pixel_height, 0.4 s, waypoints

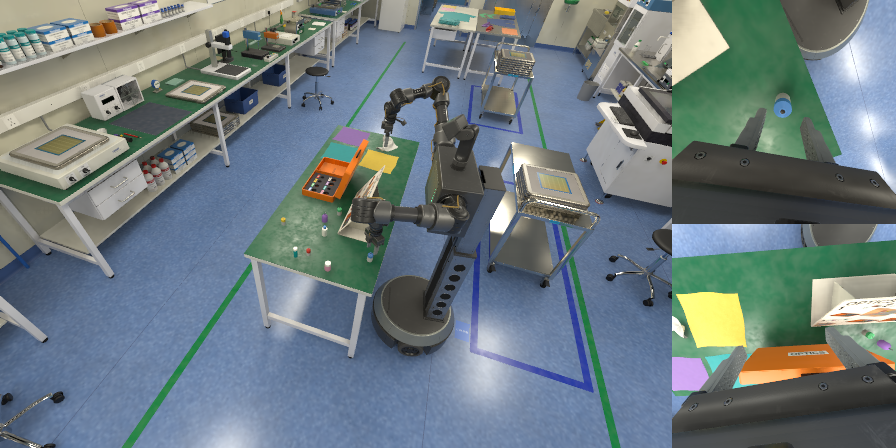R 364 1015 1811, 0 100 0, -17 0 -99, 110. L 257 1282 1152, 0 100 0, 50 0 -86, 49. Base. Camera 1377, 4 69 72, 100 -5 0

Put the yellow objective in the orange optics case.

R386139362 L370254046501500501496
